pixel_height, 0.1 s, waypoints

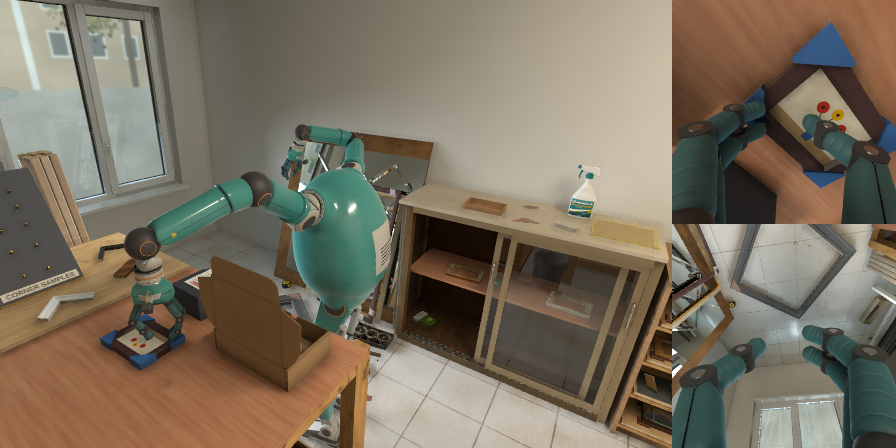R -219 510 1888, -29 93 21, -63 -2 -78, 35, tips 0 -27 146, 12 26 147, -12 26 147. L -408 599 763, 1 100 1, -97 1 -23, 35, tips 0 27 145, 12 -26 146, -12 -25 146. Base. Camera 637, 1 38 93, 100 -2 0

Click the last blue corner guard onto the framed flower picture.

R289174127500500500501t500500500i500500500m500500500 L159337022499500500499t500499500i500499501m500499501 B500500500
